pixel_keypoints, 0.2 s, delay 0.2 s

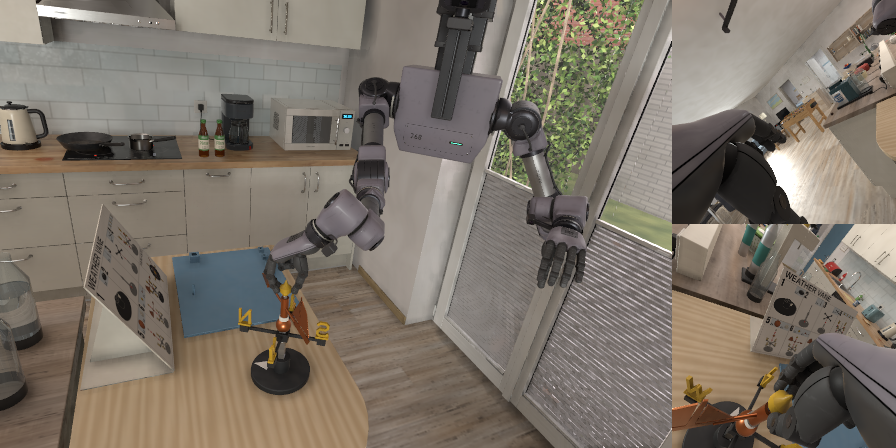R -111 140 903, -11 90 42, -98 -16 9, 22, tips 14 28 124, 22 65 126, 5 64 125, -12 41 57, -27 39 53. L 449 123 884, -35 93 -9, 36 23 90, 96, tips 15 12 123, 26 -105 124, 5 -106 125, -16 -106 122, -40 -102 103. Base. Camera 765, 11 -90 -42

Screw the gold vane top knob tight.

R452521500459589516439596484t500497500i500503500m500504500r500500500l500500500 L722506500703587500708579500
